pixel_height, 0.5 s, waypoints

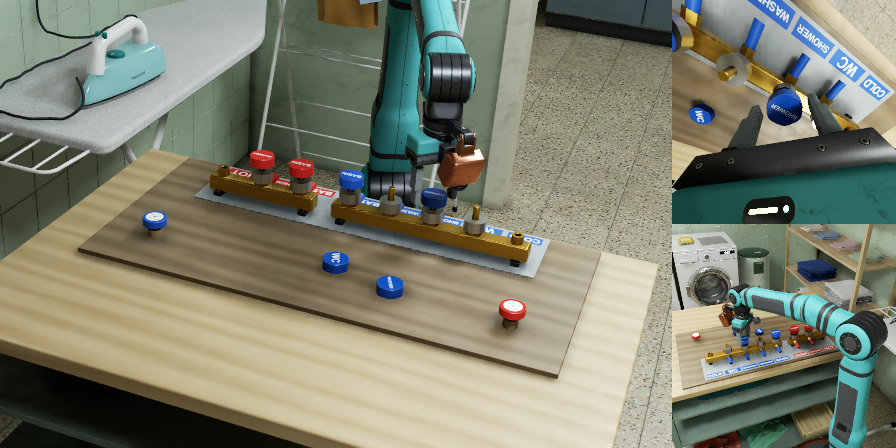R 229 889 1748, 0 100 0, 92 0 40, 63. Base. Camera 1004, 3 48 88, 100 -6 0

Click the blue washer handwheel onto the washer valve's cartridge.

R432181145500500500500 B500500500
